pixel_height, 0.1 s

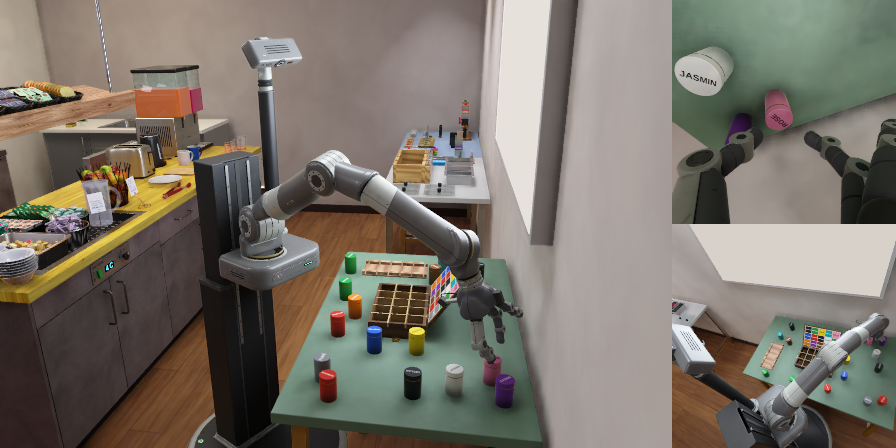R 373 757 1237, 36 93 -4, 52 -17 84, 55, tips 0 -40 176, 30 123 159, 0 38 178, -30 123 158. Base. Camera 864, -1 33 95, 100 3 0

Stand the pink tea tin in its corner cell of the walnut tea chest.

R493343109500500500499t500500500i500502499m500500500r500503498 B498500500
